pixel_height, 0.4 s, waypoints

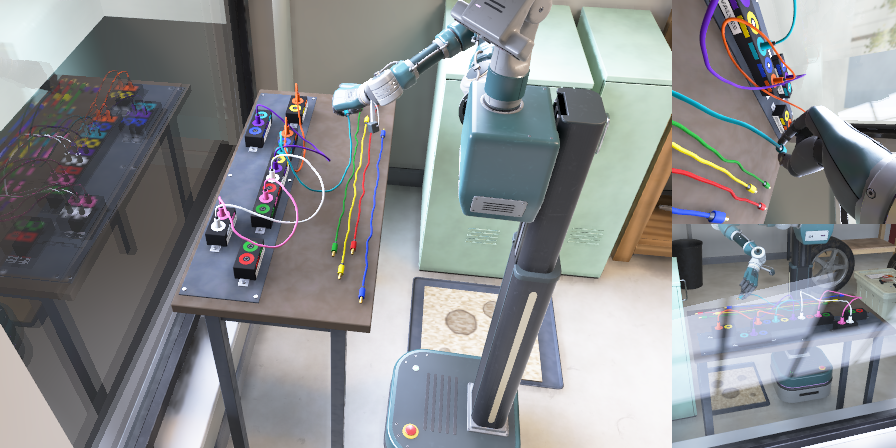R 35 1012 1538, 5 79 62, -99 -4 13, 0, tips 8 37 123, 17 59 125, 6 45 63, -10 43 55, -22 42 51. Base. Camera 1120, 0 69 73, 100 0 0

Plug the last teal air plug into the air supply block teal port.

R334083196454520509500t505510497i501490497m500500500r500500500l501500500 B500500500
